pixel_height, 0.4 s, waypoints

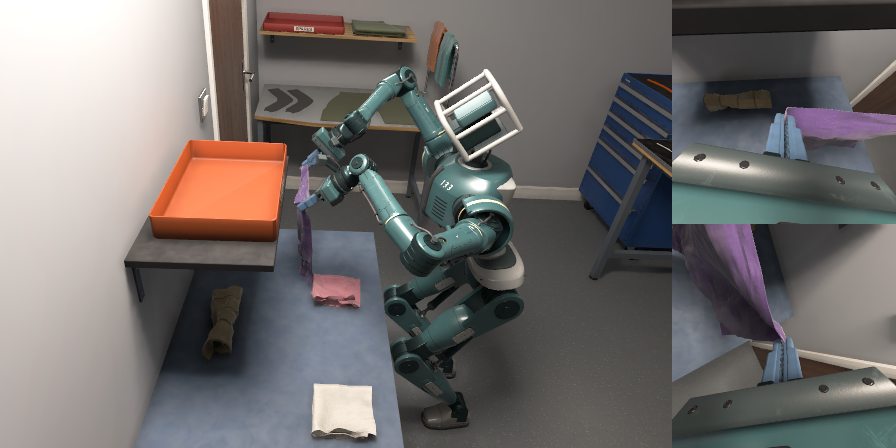R -54 735 1425, -72 69 -9, -70 -71 7, 2. L -52 734 1169, -77 64 4, 19 17 97, 3. Base. Camera 1028, 3 56 83, 100 -6 0

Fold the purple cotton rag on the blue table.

R300170266500500503498 L296212266503497507503 B500500500
